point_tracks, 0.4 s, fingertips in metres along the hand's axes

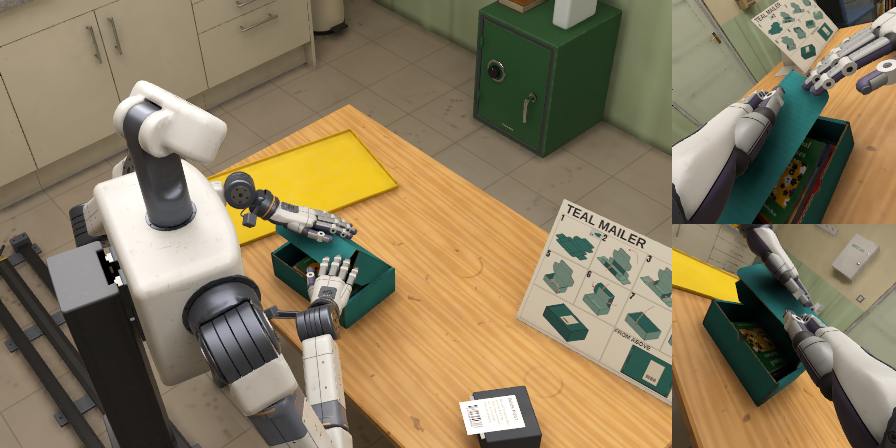R -21 175 1822, 6 40 92, 16 -91 39, 29, tips 56 104 74, 27 143 97, 3 153 103, -17 145 98, -40 123 85. L -56 66 1924, 29 82 49, -96 26 12, 29, tips 55 -104 74, 27 -143 97, 4 -153 102, -18 -145 97, -40 -123 85. Base. Camera 1500, -6 -73 -68
0: (321.3, 285.2, 1.712)
1: (323.5, 314.3, 1.813)
2: (327.2, 292.8, 1.832)
3 thumb: (0.056, 0.104, 0.074)
4 index: (0.027, 0.143, 0.097)
5 middle: (0.003, 0.153, 0.103)
6 ring: (-0.017, 0.145, 0.098)
7 little: (-0.040, 0.123, 0.085)
10: (294.4, 208.1, 1.866)
11: (300.5, 254.4, 1.927)
12: (321.0, 248.9, 1.921)
13 thumb: (0.055, -0.104, 0.074)
14 index: (0.027, -0.143, 0.097)
15 middle: (0.004, -0.153, 0.102)
16 ring: (-0.018, -0.145, 0.097)
17 little: (-0.040, -0.123, 0.085)
base: (0.000, 0.000, 0.000)

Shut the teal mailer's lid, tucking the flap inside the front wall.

0: (301.1, 271.1, 1.732)
1: (303.2, 301.6, 1.831)
2: (306.0, 280.3, 1.852)
4 index: (0.027, 0.144, 0.097)
5 middle: (0.004, 0.153, 0.102)
6 ring: (-0.017, 0.145, 0.097)
10: (270.5, 194.0, 1.875)
11: (277.9, 240.5, 1.936)
12: (298.3, 234.1, 1.932)
14 index: (0.026, -0.143, 0.096)
17 little: (-0.039, -0.123, 0.085)
